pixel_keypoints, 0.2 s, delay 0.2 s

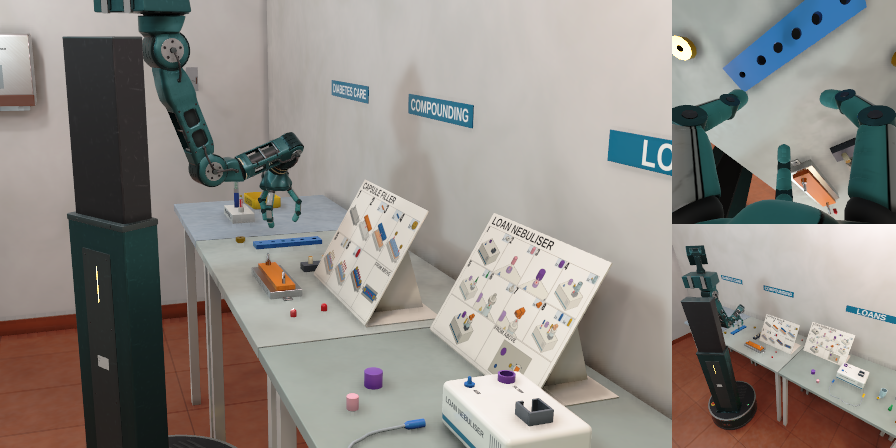R -181 -16 2425, 2 97 24, 71 16 -68, 92, tips 0 -54 153, 47 27 152, -47 27 153. Base. Camera 655, 0 -97 -23

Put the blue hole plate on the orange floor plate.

R439433519426485517459490526t500500500i500500500m500500500 B500500500
